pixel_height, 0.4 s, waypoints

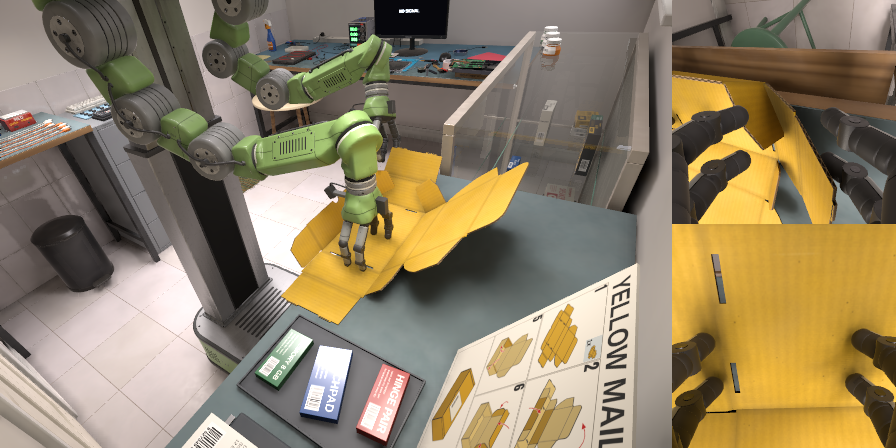R 18 526 596, 4 100 -2, 56 -1 83, 96, tips 18 -56 147, 18 56 147, -18 55 147, -18 -56 147. L 73 452 860, 0 87 -50, 61 39 69, 50, tips 19 33 147, 18 -33 147, -18 -33 146, -18 34 147. Base. Camera 544, -6 61 79, 100 10 0

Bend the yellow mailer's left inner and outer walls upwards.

R367250004499500500497t500502500i500499501m500500500r500500500 L366157125529492491501t500500500i500500500m500500500r500498500 B500500500
